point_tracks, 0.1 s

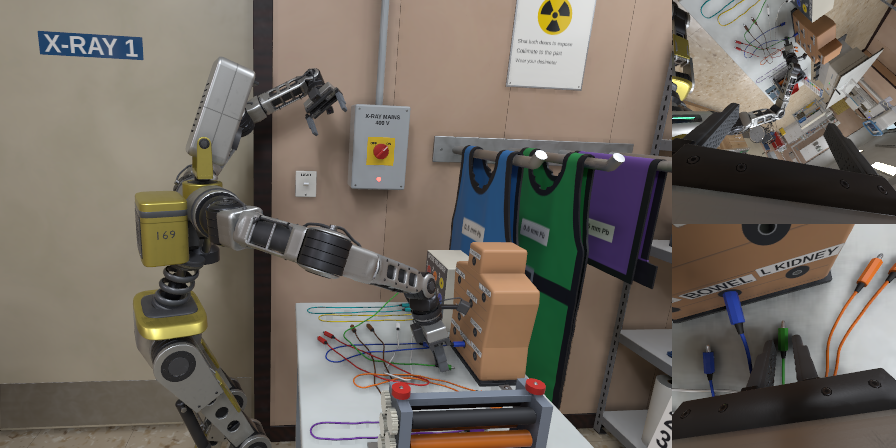R 251 330 1023, 30 92 25, 8 23 -97, 22. L -22 -324 1334, 25 78 -57, 75 -53 -39, 110. Base. Camera 1385, 4 -97 -23
0: (427.7, 317.9, 0.993)
1: (437.5, 356.8, 1.043)
2: (443.2, 366.4, 1.003)
10: (318.9, 95.1, 1.402)
11: (343.7, 105.5, 1.309)
12: (312.6, 131.7, 1.360)
base: (0.000, 0.000, 0.000)

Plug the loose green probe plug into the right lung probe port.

0: (427.6, 319.1, 0.994)
1: (437.4, 357.9, 1.044)
2: (443.0, 367.6, 1.003)
10: (318.8, 95.1, 1.402)
11: (343.7, 105.5, 1.309)
12: (312.5, 131.7, 1.360)
